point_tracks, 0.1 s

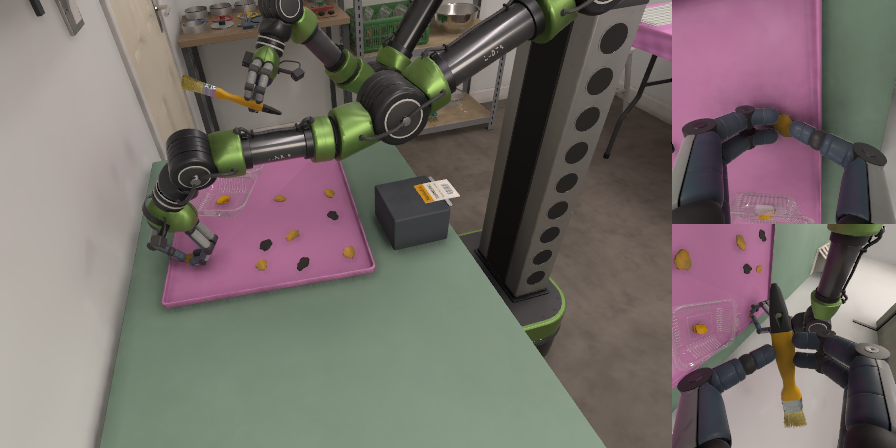R -170 -238 866, -15 88 -45, 26 -40 -88, 15, tips 0 -16 129, 12 16 130, -12 16 130. L -282 70 829, 7 77 64, -99 1 11, 10, tips 0 14 129, 12 -14 131, -12 -13 130. Base. Camera 1411, -7 -76 -64
0: (264.4, 63.0, 0.920)
1: (250.1, 110.8, 0.881)
2: (251.6, 99.6, 0.850)
3: (0.000, -0.016, 0.129)
4: (0.012, 0.016, 0.130)
5: (-0.012, 0.016, 0.130)
10: (169.1, 210.7, 0.752)
11: (181.6, 259.4, 0.830)
12: (196.4, 259.5, 0.827)
13: (0.000, 0.014, 0.129)
14: (0.012, -0.014, 0.131)
15: (-0.012, -0.013, 0.130)
base: (0.000, 0.000, 0.000)

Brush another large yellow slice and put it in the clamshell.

0: (266.4, 65.0, 0.913)
1: (253.3, 111.2, 0.868)
2: (254.2, 104.8, 0.850)
3: (0.000, -0.005, 0.123)
4: (0.012, 0.006, 0.125)
5: (-0.012, 0.007, 0.126)
10: (175.4, 190.9, 0.721)
11: (183.9, 242.6, 0.800)
12: (193.9, 244.4, 0.797)
13: (0.000, 0.011, 0.127)
14: (0.012, -0.012, 0.129)
15: (-0.012, -0.010, 0.129)
